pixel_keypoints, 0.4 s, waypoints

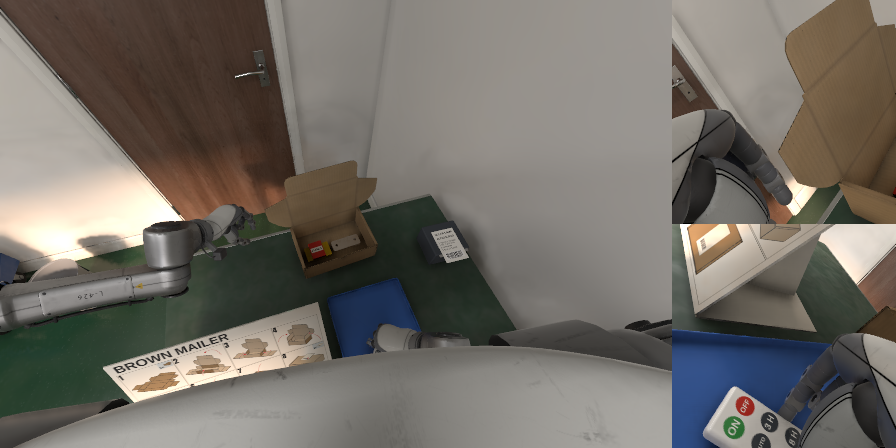R 130 348 734, 0 54 84, -90 -37 24, 25, tips 14 22 134, 17 77 135, 7 48 69, -11 46 61. L -238 26 724, 22 41 88, -22 90 -37, 14, tips 15 -29 135, 17 -72 136, 7 -47 80, -11 -44 71. Base. Head -9 57. Camera 832, 0 -54 -84

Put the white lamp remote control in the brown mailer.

R554653413551673426541662424t502519496i501481495m500501499r500501499 L387483499t500500500i501500500m500500501r500500499 B500500500 E499500
